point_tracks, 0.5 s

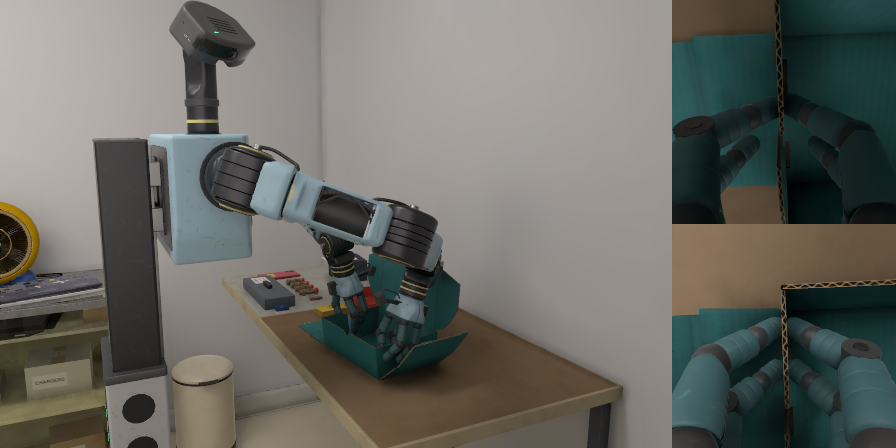R 122 285 1208, -31 95 -1, -49 -15 86, 0, tips 19 -6 131, 19 7 131, -19 8 131, -19 -6 130. L 46 249 1429, 20 94 27, 48 14 -87, 0, tips 19 4 129, 19 -8 126, -19 -28 131, -19 28 131. Base. Camera 541, -1 -98 -17
0: (408.2, 301.5, 1.209)
1: (393.8, 355.6, 1.199)
2: (388.5, 352.3, 1.217)
3: (0.019, -0.006, 0.131)
4: (0.019, 0.007, 0.131)
5: (-0.019, 0.008, 0.131)
6: (-0.019, -0.006, 0.130)
10: (343.9, 277.0, 1.396)
11: (355.0, 320.9, 1.420)
12: (351.0, 318.6, 1.437)
13: (0.019, 0.004, 0.129)
14: (0.019, -0.008, 0.126)
15: (-0.019, -0.028, 0.131)
16: (-0.019, 0.028, 0.131)
base: (0.000, 0.000, 0.000)

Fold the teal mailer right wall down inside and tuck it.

0: (408.2, 309.8, 1.213)
1: (394.4, 363.9, 1.203)
2: (389.1, 360.6, 1.220)
3: (0.019, 0.004, 0.126)
4: (0.019, -0.007, 0.124)
5: (-0.019, -0.005, 0.125)
6: (-0.019, 0.007, 0.124)
10: (344.3, 277.3, 1.397)
11: (355.3, 321.2, 1.420)
12: (351.3, 318.9, 1.438)
13: (0.019, -0.019, 0.114)
14: (0.019, 0.010, 0.117)
base: (0.000, 0.000, 0.001)
